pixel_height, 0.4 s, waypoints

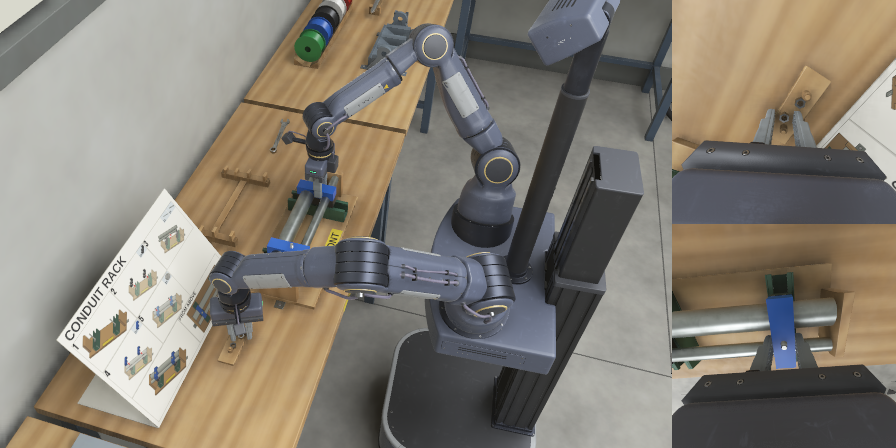R -26 1143 1214, 0 100 0, 28 0 96, 30. L -202 1225 811, 0 100 0, -99 0 -14, 26. Base. Camera 1245, 1 73 69, 100 -1 0

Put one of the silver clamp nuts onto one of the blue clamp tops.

R320188101500500500526 L240333018500500500484
